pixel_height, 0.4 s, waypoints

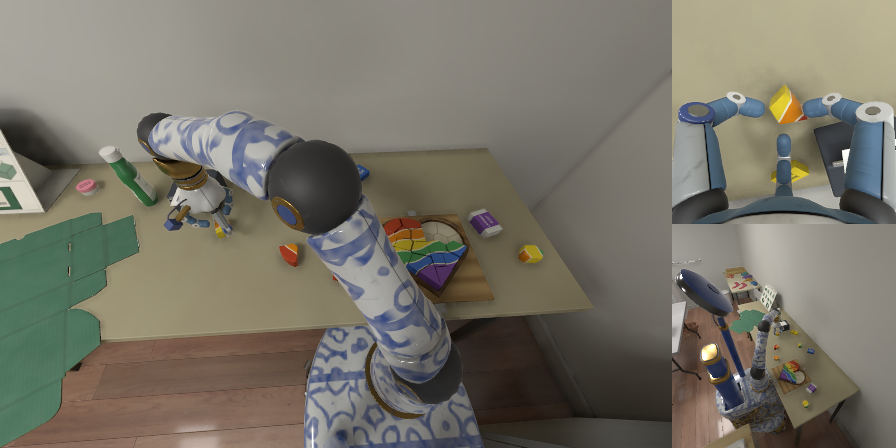R -289 500 366, -1 100 2, -68 -2 73, 46, tips 0 -31 133, 27 15 133, -27 15 132. Base. Camera 535, 0 81 59, 100 0 0

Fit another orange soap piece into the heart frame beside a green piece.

R222225022500500500491t500504500i495498500m504498500 B500500500
